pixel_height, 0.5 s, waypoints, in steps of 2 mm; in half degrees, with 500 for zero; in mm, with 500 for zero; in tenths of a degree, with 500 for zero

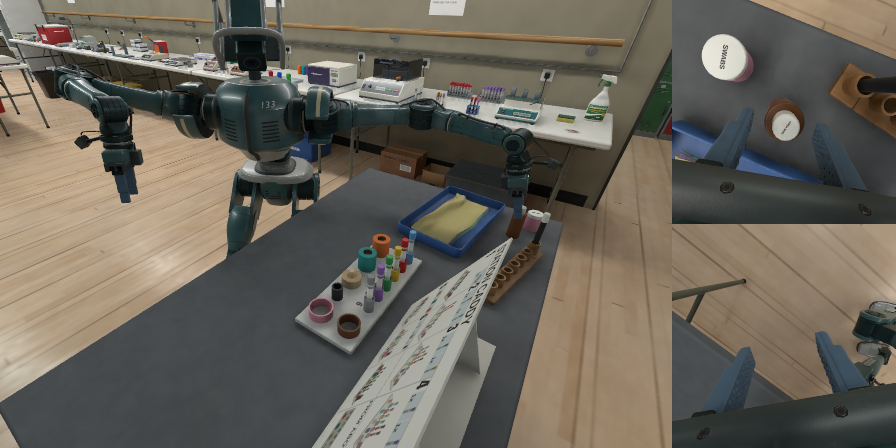R -535 420 779, -1 98 -18, -26 17 95, 60. L 554 505 864, 25 96 -13, -48 1 -88, 58. Base. Camera 1333, 1 55 84, 100 -1 0

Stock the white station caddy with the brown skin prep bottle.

L518219398 B500500500
